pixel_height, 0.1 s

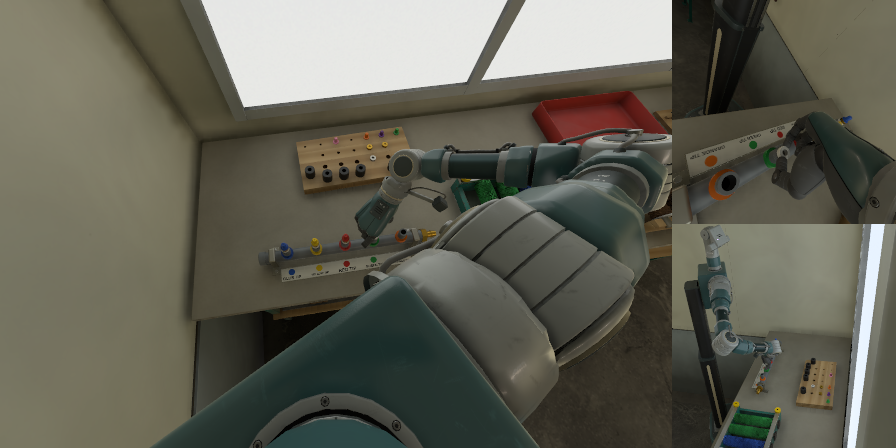R 100 669 260, 0 100 -1, -67 -1 -74, 7, tips 18 31 107, 18 61 108, 7 45 64, -10 42 58, -22 41 53. Base. Head -34 66. Camera 755, 0 91 41, 100 0 0

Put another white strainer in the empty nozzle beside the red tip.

R373235085500502500496t500502499i500498499m500499501r500500500l500500500 B500500500
